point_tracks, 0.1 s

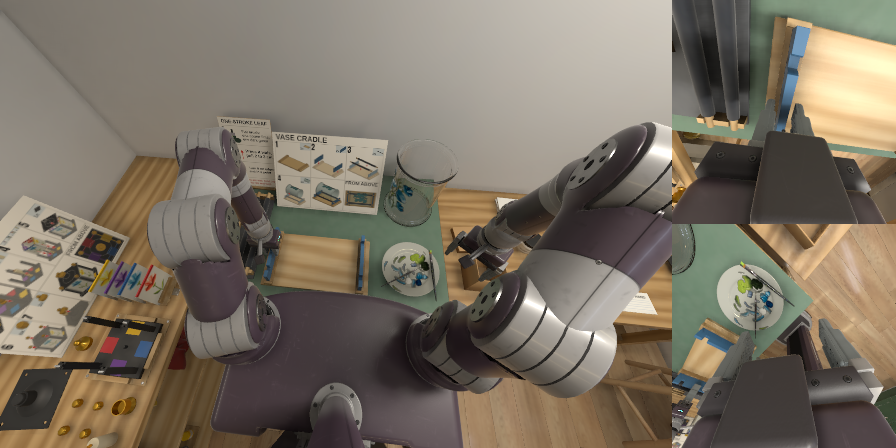R 352 104 680, 0 50 87, 70 62 -35, 94. L -228 94 892, 1 50 87, 99 9 -6, 26. Base. Head 6 60. Camera 894, 0 -50 -87
0: (489.3, 242.4, 0.576)
1: (447.5, 247.7, 0.700)
2: (484.9, 276.2, 0.660)
10: (261.9, 234.0, 0.788)
11: (277.0, 250.2, 0.891)
12: (264.3, 249.0, 0.893)
base: (0.000, 0.000, 0.000)
head: (0.099, 1.050)

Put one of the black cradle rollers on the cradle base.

0: (489.4, 242.6, 0.576)
1: (447.6, 247.8, 0.700)
2: (485.0, 276.3, 0.660)
10: (257.7, 226.6, 0.766)
11: (274.2, 244.2, 0.869)
12: (260.0, 242.8, 0.872)
head: (0.099, 1.048)
